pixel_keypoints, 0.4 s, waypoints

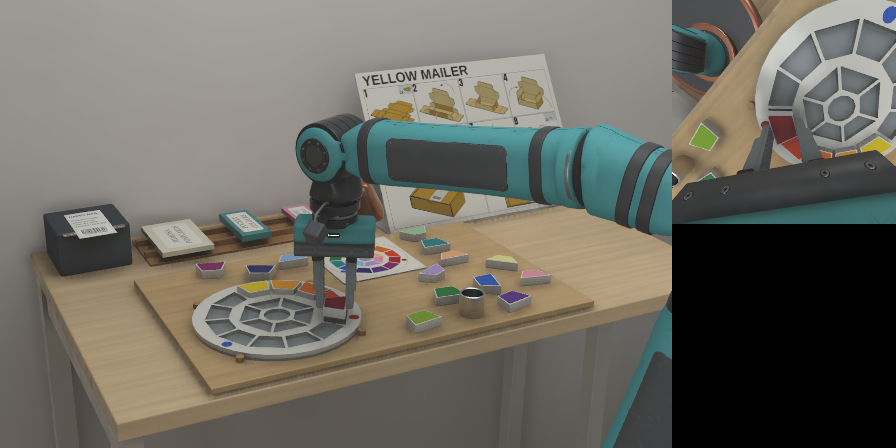R -1 106 1448, 0 93 36, -100 -3 8, 31. Camera 667, 0 -93 -36

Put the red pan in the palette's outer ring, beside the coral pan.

R498505503505622504492621502
